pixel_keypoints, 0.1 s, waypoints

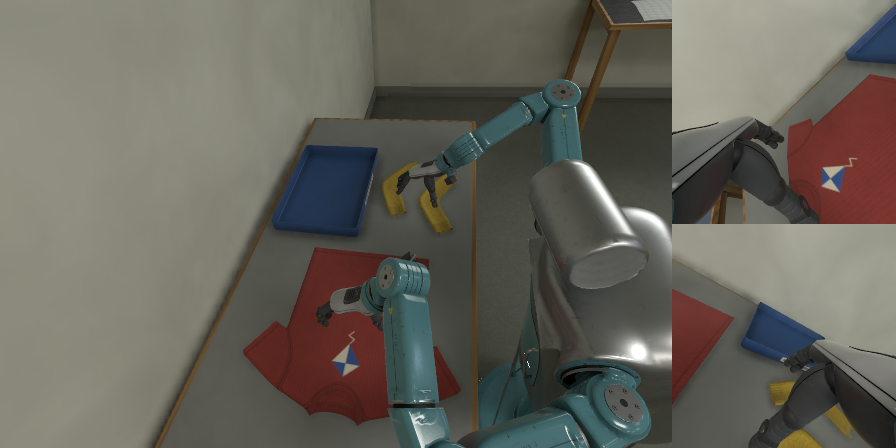R 246 -82 1187, -1 75 66, -82 -38 42, 96, tips 15 -12 123, 21 106 124, 4 106 125. L 36 206 821, 12 68 72, 97 9 -25, 96, tips 15 12 123, 21 -106 124, 4 -106 125. Base. Camera 962, -12 -69 -72

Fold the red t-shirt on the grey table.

R585413514597473512563452513 L511596500543650500490638500 B500500500
